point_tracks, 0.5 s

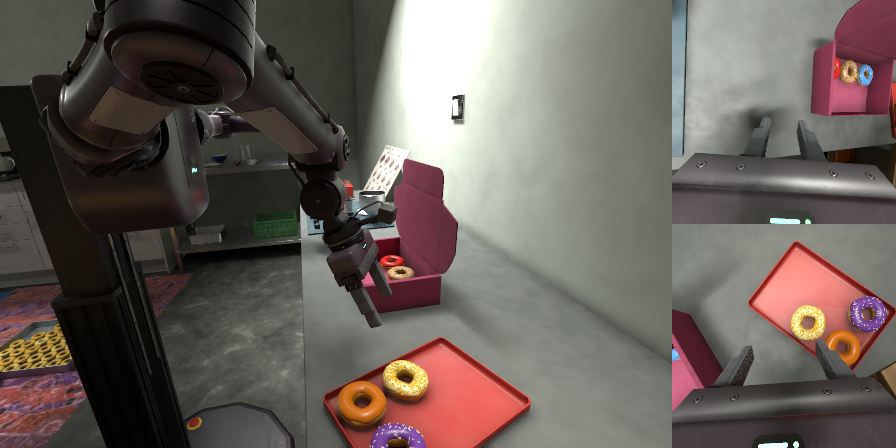R 75 138 552, 45 88 15, -32 32 -89, 82. L -16 -79 1083, 40 91 -5, 8 -9 -99, 35. Base. Camera 431, -6 -95 -31
0: (347.5, 242.6, 0.534)
1: (384.1, 288.0, 0.598)
2: (372.0, 320.2, 0.507)
10: (316.1, 167.7, 1.090)
11: (330.7, 198.3, 1.056)
12: (329.7, 201.0, 1.111)
base: (0.000, 0.000, 0.000)

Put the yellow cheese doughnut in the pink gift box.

0: (356.7, 280.1, 0.499)
1: (394.4, 325.3, 0.561)
2: (381.6, 366.5, 0.471)
10: (316.2, 167.7, 1.089)
11: (330.9, 198.4, 1.055)
12: (329.9, 201.0, 1.110)
